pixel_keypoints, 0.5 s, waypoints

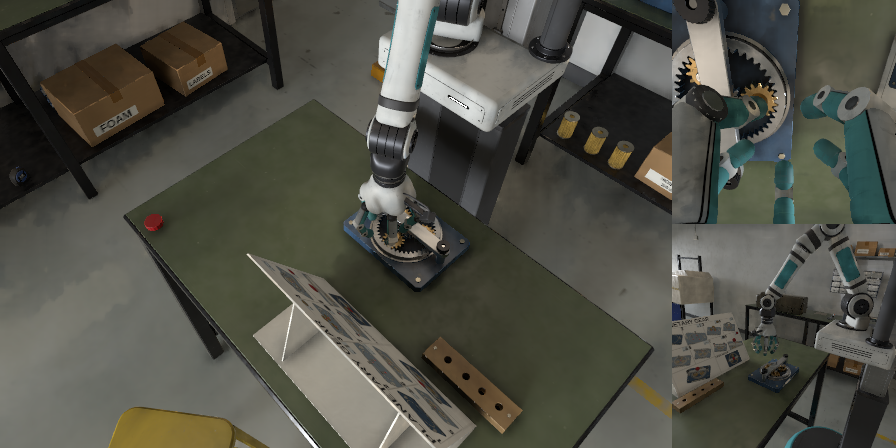R 102 2 1058, 4 59 80, -98 -13 14, 56, tips 0 -36 146, 34 -11 146, 21 29 146, -21 29 146, -34 -11 146. Base. Camera 1839, -3 -59 -81

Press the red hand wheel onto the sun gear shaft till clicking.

R451425527475486525438478525t500500500i500500500m500500500r500500500l500500500 B500500500
